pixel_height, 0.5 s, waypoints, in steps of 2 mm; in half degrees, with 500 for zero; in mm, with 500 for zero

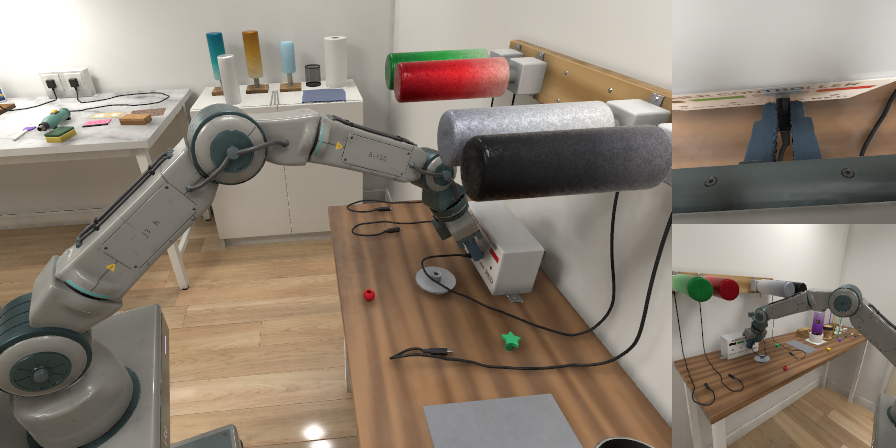R 268 504 650, 50 86 5, 9 0 -100, 11. Camera 1344, -2 55 83, 100 3 0

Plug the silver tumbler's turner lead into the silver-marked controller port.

R473251420500500500515
